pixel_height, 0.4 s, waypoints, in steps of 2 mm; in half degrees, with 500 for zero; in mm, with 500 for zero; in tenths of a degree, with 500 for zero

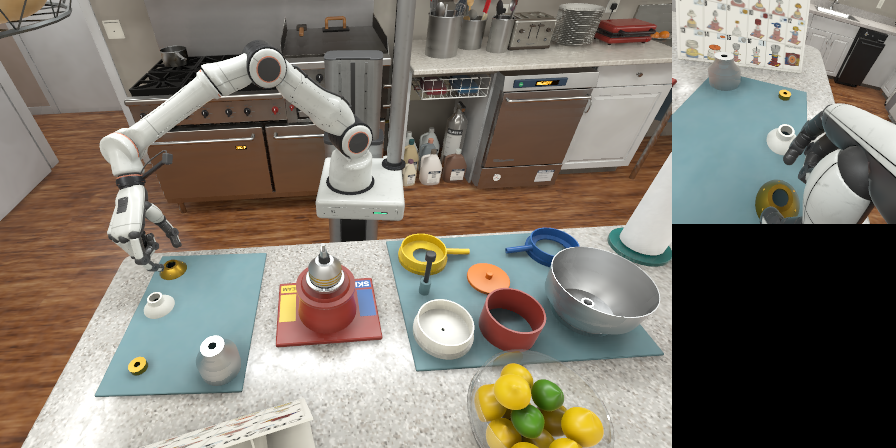R -460 665 685, 35 94 -4, -18 3 -98, 41, tips 22 24 170, 22 109 170, 9 62 105, -14 57 94, -30 55 84. Base. Camera 1653, -2 64 77, 100 3 0

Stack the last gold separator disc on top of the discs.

R166257488500500501501t500501500i500500500m500500500r500500500l500500499 B500500500
